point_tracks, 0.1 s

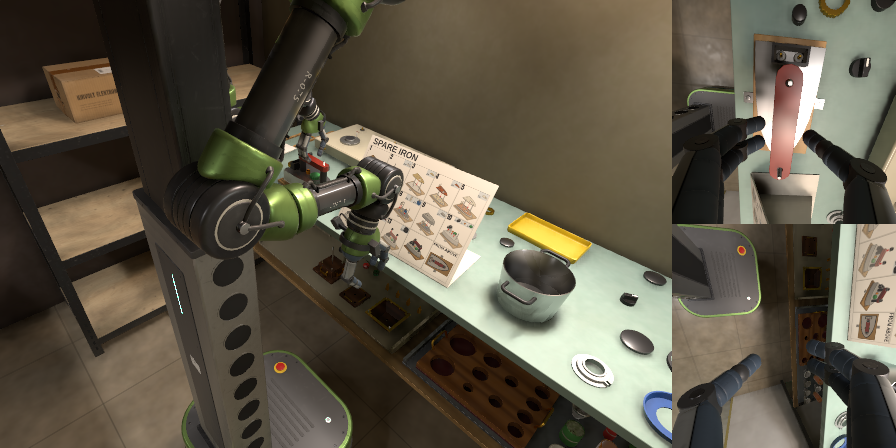R 69 107 901, 18 65 74, 68 -62 38, 49, tips 0 -34 146, 12 32 147, -12 32 147. L -79 -240 1407, -5 81 58, 73 -37 58, 40, tips 0 29 145, 12 -28 147, -12 -28 146. Base. Camera 775, 4 -81 -59
0: (359.1, 237.4, 0.813)
1: (355.8, 281.7, 0.888)
2: (376.2, 260.9, 0.915)
3: (0.000, -0.034, 0.146)
4: (0.012, 0.032, 0.147)
5: (-0.012, 0.032, 0.147)
10: (312.6, 120.6, 1.337)
11: (318.7, 151.3, 1.424)
12: (305.5, 156.1, 1.389)
13: (0.000, 0.029, 0.145)
14: (0.012, -0.028, 0.147)
15: (-0.012, -0.028, 0.146)
base: (0.000, 0.000, 0.000)

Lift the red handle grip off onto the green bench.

0: (359.1, 237.5, 0.813)
1: (355.8, 281.8, 0.888)
2: (376.3, 260.9, 0.915)
4: (0.012, 0.033, 0.147)
5: (-0.012, 0.033, 0.147)
10: (312.6, 125.7, 1.346)
11: (317.7, 156.3, 1.431)
12: (306.5, 160.4, 1.402)
13: (0.000, 0.024, 0.145)
14: (0.012, -0.024, 0.147)
15: (-0.012, -0.023, 0.146)
